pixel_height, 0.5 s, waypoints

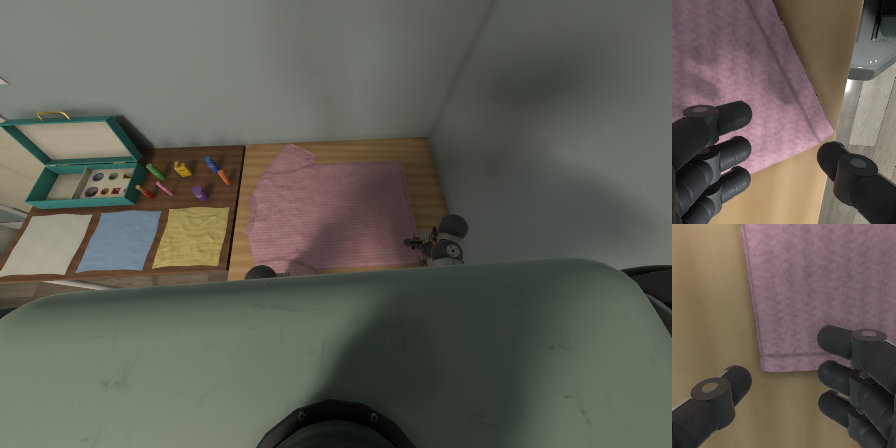R 311 788 231, 0 100 -2, -5 1 100, 40, tips 0 -29 144, 23 28 146, 0 28 146, -23 28 146. L -180 784 93, 0 100 0, 7 0 -100, 40, tips 0 30 145, 23 -28 147, 0 -28 147, -23 -28 147. Base. Head -4 66. Camera 847, 0 91 41, 100 0 0

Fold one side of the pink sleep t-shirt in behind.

R416253020500500500501t500500500i500500500m500500500r500500500 L284295024500500500499t500500500i500500500m500500500r500500500 B500500500 E499500
